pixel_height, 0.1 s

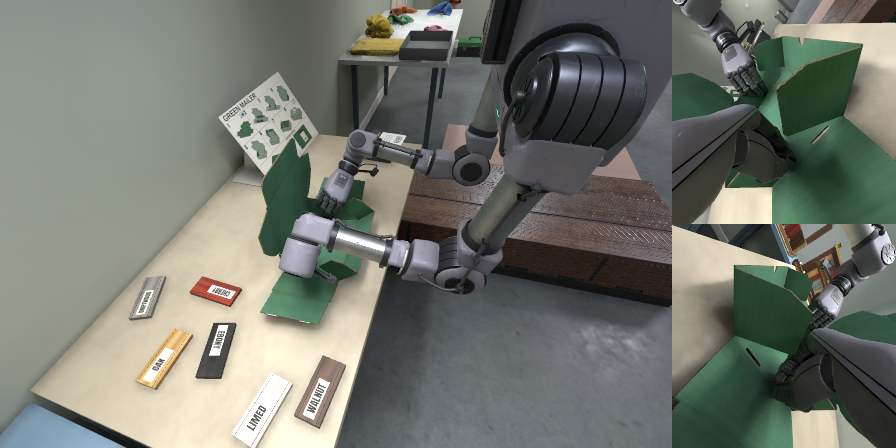R -68 687 786, -46 89 4, -23 -8 -97, 3, tips 14 36 124, 21 54 125, 5 54 125, -12 55 119, -30 56 109. L -134 693 561, -32 94 12, -26 3 -96, 0, tips 15 -40 125, 21 -52 125, 5 -51 123, -11 -52 120, -30 -55 108. Base. Camera 714, -5 68 73, 100 7 0

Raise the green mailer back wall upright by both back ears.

R334209038494499480518t501490499i501510501m500511499r499513501l498509500 L305270017497499488500t509463480i499513494m500513493r500505498l499500500 B500500500
